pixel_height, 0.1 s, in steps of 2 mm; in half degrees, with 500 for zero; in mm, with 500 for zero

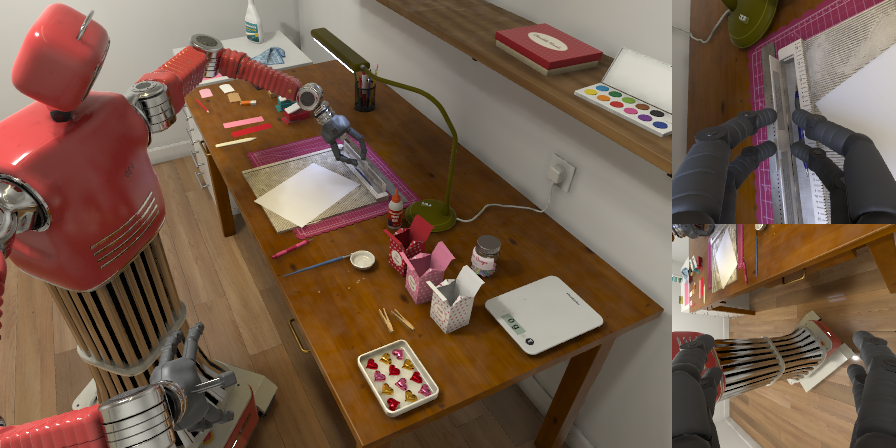R -229 720 490, 5 68 73, 33 68 -66, 126, tips 18 -74 147, 18 74 147, -18 74 147, -18 -74 147. L 50 881 1374, 60 74 -29, -80 55 -23, 13, tips 18 15 147, 18 -15 147, -18 -15 147, -18 15 147. Camera 1712, -1 64 77, 100 2 0

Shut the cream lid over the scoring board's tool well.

R206359494496502511500 L359156417493491504490t500495500i500506500m500505500r500495500
